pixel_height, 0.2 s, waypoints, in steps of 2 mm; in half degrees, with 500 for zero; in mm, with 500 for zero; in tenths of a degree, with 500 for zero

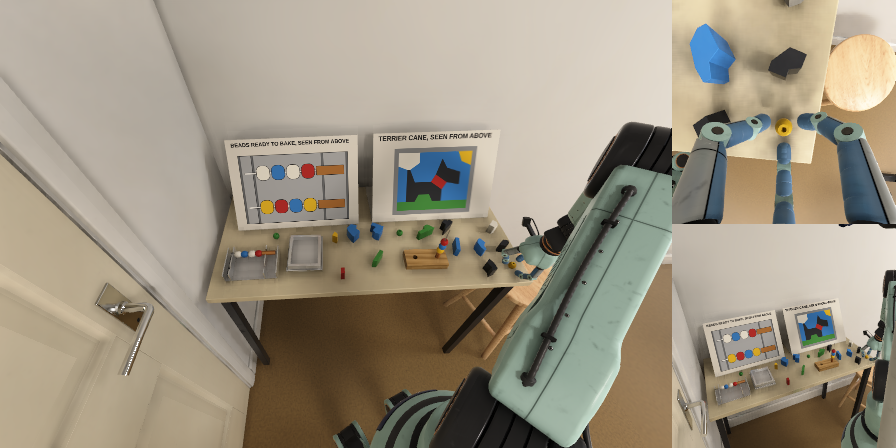R 551 735 477, -4 97 25, 93 13 -33, 36, tips 0 -26 147, 23 13 147, -22 13 147. Base. Camera 1519, 0 75 66, 100 0 0

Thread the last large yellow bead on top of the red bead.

R514264390500500500501t500500500i500500500m500500500 B500500500
